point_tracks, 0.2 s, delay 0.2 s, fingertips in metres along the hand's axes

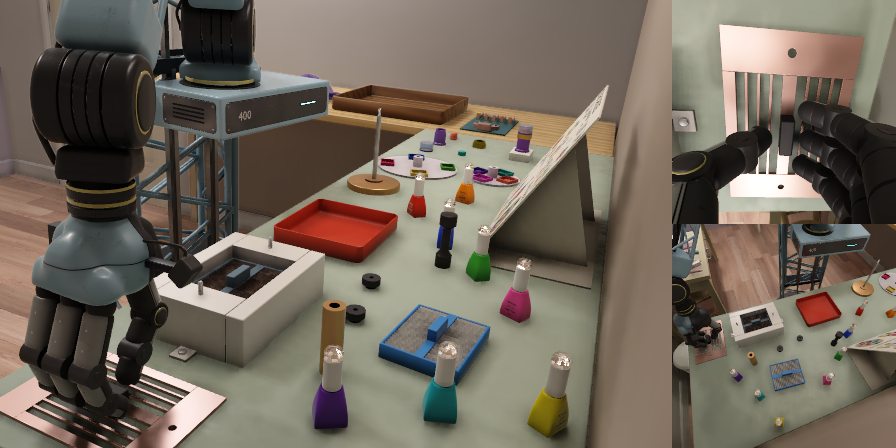R -227 154 604, -8 94 32, -41 26 -87, 26, tips 0 -24 176, 30 21 177, 0 25 178, -30 20 177. Camera 407, 6 -93 -36
0: (104.4, 266.2, 0.565)
1: (125.8, 365.3, 0.624)
2: (92.2, 387.2, 0.584)
3 thumb: (0.000, -0.024, 0.176)
4 index: (0.030, 0.021, 0.177)
5 middle: (0.000, 0.025, 0.178)
6 ring: (-0.030, 0.020, 0.177)

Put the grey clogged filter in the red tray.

0: (99.2, 251.5, 0.556)
1: (124.6, 351.5, 0.617)
2: (91.1, 372.6, 0.580)
3 thumb: (0.000, -0.023, 0.176)
4 index: (0.030, 0.021, 0.178)
5 middle: (0.000, 0.024, 0.177)
6 ring: (-0.030, 0.021, 0.178)
